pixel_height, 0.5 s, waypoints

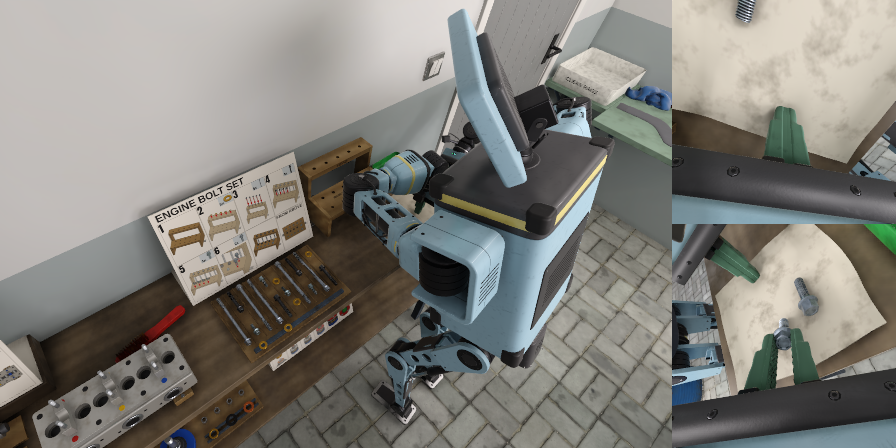R 452 955 1035, -48 67 -57, -43 38 82, 16. L 357 986 920, 1 100 1, 76 0 -65, 0. Base. Camera 1002, 5 76 65, 100 -7 0

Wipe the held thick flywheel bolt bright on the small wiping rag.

R432190041495507493485 L417210011500500500501 B500500500
